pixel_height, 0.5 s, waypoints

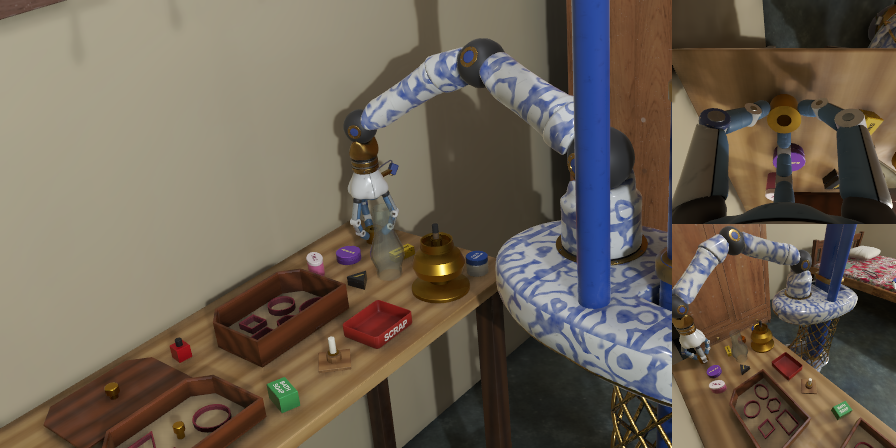R -39 948 1917, 0 100 0, 29 0 -96, 36, tips 0 -26 146, 23 13 146, -22 13 147. Base. Camera 978, -6 43 90, 99 13 0

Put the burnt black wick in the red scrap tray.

R371217059500500500508t500497500i503502500m495502500 B500500500
